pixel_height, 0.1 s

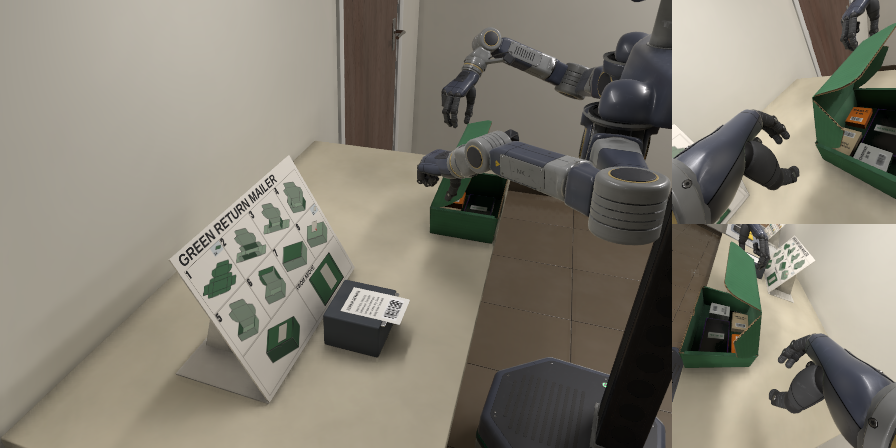R 343 559 1491, 0 99 -15, -78 -9 -62, 43, tips 15 18 124, 24 77 126, 6 77 126, -10 40 66, -22 39 59. L 221 570 1099, 0 94 35, 58 28 -77, 44, tips 15 -17 124, 23 -76 125, 6 -76 125, -10 -40 66, -21 -39 59. Base. Camera 742, -1 51 86, 100 2 0

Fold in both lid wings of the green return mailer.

R466123174510488509502t500498500i500501500m500500500r500500500l500500500 L442190167494514509501t500500500i500500500m500500500r500500499l500500500
